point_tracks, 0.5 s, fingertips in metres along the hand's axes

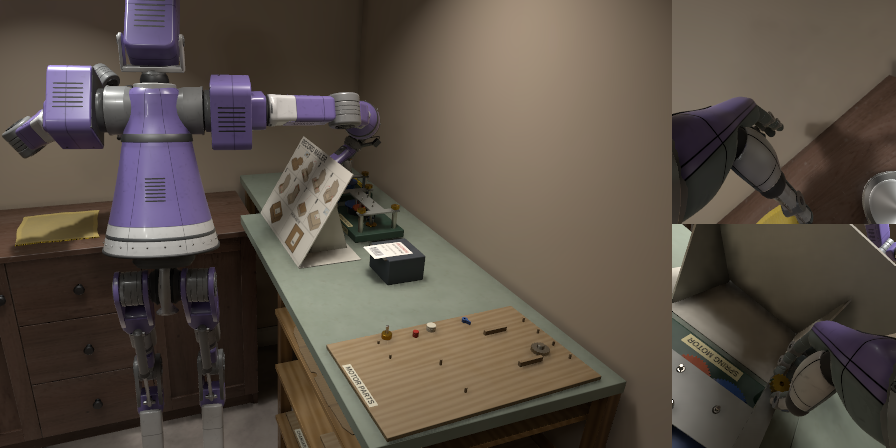R 5 -126 1855, -4 92 39, -88 15 -44, 19, tips 15 29 124, 24 63 126, 6 62 125, -10 43 56. L -724 -310 1865, -4 92 39, 19 39 -90, 96, tips 15 12 123, 21 -106 124, 4 -106 125, -13 -107 122. Base. Camera 725, 4 -92 -39
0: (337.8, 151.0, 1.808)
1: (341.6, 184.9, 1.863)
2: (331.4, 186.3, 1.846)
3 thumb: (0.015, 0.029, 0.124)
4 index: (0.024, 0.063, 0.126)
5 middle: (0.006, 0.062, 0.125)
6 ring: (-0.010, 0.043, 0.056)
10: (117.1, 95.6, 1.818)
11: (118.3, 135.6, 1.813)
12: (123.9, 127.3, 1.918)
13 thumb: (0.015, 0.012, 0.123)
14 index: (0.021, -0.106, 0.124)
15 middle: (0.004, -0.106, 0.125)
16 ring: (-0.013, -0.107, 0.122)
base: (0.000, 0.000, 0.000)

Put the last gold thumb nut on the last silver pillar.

0: (338.3, 151.6, 1.808)
1: (342.4, 187.3, 1.846)
2: (331.8, 185.0, 1.864)
3 thumb: (0.015, 0.028, 0.124)
4 index: (0.024, 0.064, 0.126)
5 middle: (0.006, 0.063, 0.125)
6 ring: (-0.010, 0.042, 0.056)
10: (117.2, 95.5, 1.818)
11: (118.3, 135.6, 1.813)
12: (123.9, 127.2, 1.917)
